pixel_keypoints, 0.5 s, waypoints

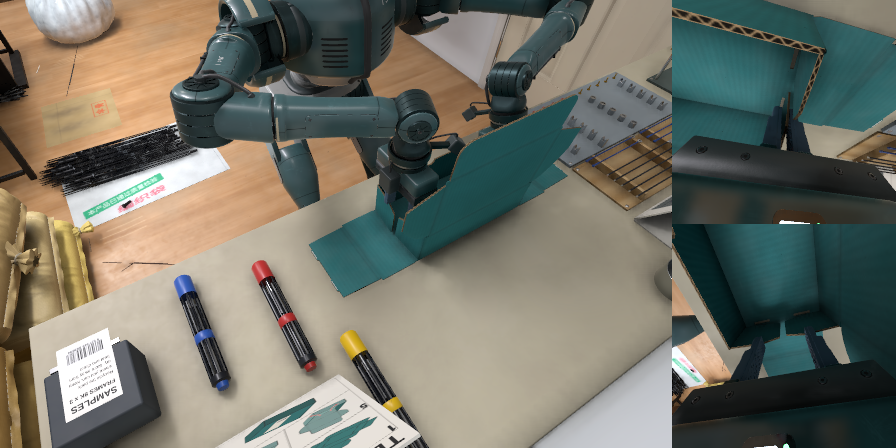R 121 -29 747, 3 61 79, 51 67 -54, 56. L 362 -98 852, 20 81 55, 87 -40 29, 8. Base. Camera 666, -1 -61 -80

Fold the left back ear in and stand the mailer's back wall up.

R570418514549462515574506516 L701309430696385462677399451 B500500500
